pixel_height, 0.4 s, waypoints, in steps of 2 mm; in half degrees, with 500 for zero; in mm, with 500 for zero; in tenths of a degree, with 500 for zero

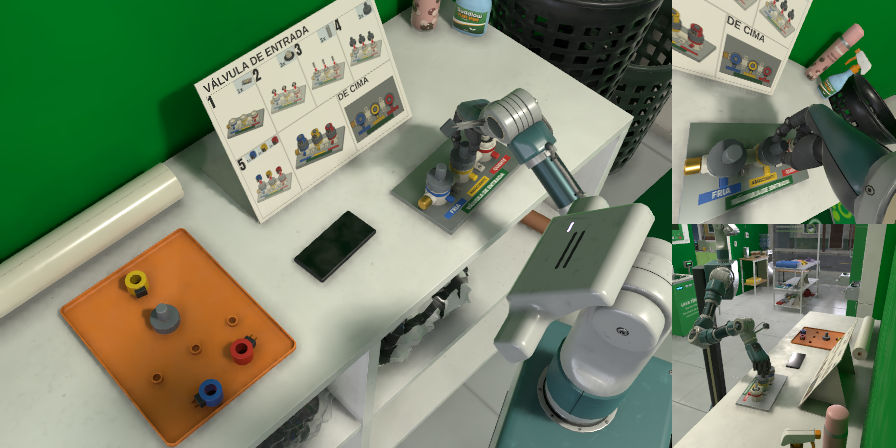R 253 1124 996, -1 100 3, -23 -3 97, 0, tips 3 36 124, 27 54 125, 7 45 69, -10 41 62, -22 41 57. Base. Camera 2127, 0 81 58, 100 -1 0

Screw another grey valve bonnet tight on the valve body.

R464145502t511508499i494492497m500500500l500500500 B500500500
